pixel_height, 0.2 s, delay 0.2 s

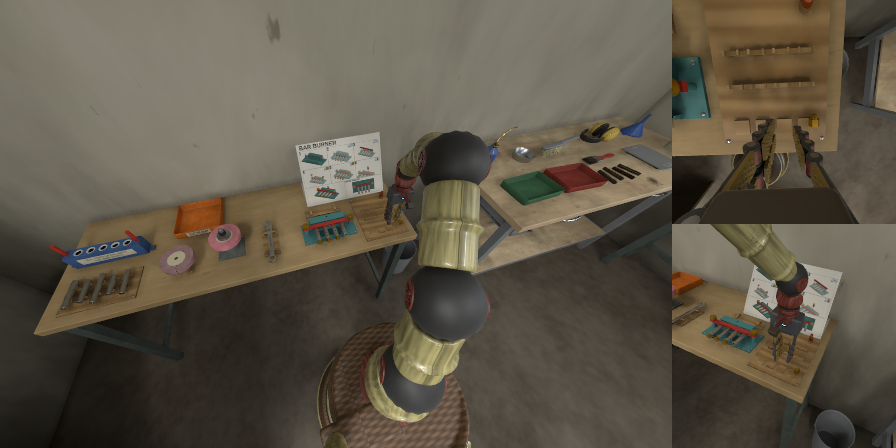R 252 771 650, -2 100 1, 96 1 28, 27. Camera 841, 0 78 62, 100 0 0

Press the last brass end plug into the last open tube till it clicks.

R401215059500499498500
